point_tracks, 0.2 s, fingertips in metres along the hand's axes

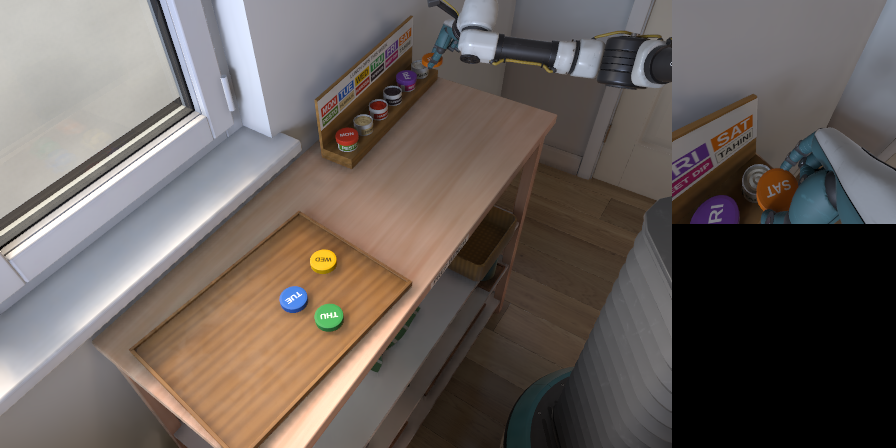R 247 -424 1390, -37 54 76, 25 -73 64, 32, tips 15 12 124, 15 74 125, 6 45 63, -11 42 56, -22 42 51. Base. Camera 848, -8 -67 -74
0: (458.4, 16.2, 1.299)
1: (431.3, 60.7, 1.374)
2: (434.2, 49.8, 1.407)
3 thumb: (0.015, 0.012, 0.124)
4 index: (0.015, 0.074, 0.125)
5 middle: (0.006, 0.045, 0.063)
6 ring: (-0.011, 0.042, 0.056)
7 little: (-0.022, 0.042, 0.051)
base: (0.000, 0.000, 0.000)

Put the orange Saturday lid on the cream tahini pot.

0: (450.2, 16.1, 1.315)
1: (424.3, 58.6, 1.394)
2: (426.4, 51.0, 1.417)
3 thumb: (0.016, 0.026, 0.123)
4 index: (0.016, 0.060, 0.123)
5 middle: (0.006, 0.044, 0.063)
6 ring: (-0.011, 0.043, 0.056)
7 little: (-0.022, 0.042, 0.052)
